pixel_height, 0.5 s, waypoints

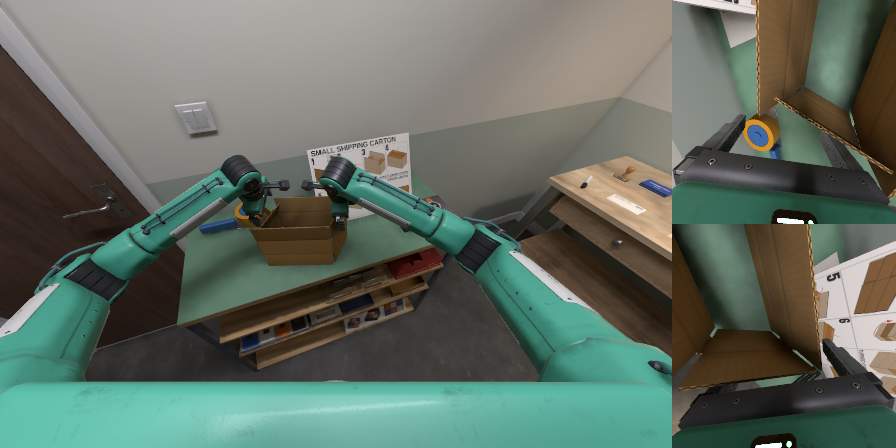R 18 517 519, 7 93 37, 1 -37 93, 110. L -233 519 529, -2 93 37, -8 36 -93, 109. Base. Head 0 48. Camera 690, 0 75 67, 100 0 0

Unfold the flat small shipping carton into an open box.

R336212165501503507501 L268210166501496494501 B500500500
